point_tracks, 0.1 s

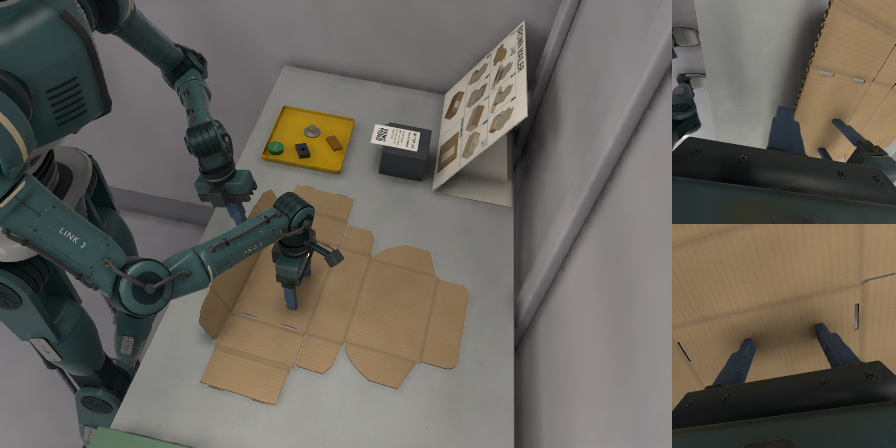R -75 128 1254, 1 71 71, -27 68 -68, 80. L -199 -5 1299, 23 74 64, 94 1 -35, 0. Base. Camera 1016, 8 -69 -72
0: (294.8, 245.8, 1.169)
1: (305.3, 268.0, 1.288)
2: (290.1, 305.3, 1.220)
10: (220.4, 175.5, 1.223)
11: (244.5, 220.5, 1.296)
12: (236.1, 220.4, 1.303)
base: (0.000, 0.000, 0.000)

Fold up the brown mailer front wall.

0: (293.5, 249.4, 1.175)
1: (303.4, 271.1, 1.294)
2: (288.3, 308.3, 1.226)
10: (221.0, 175.4, 1.222)
11: (245.6, 220.4, 1.295)
12: (237.2, 220.4, 1.302)
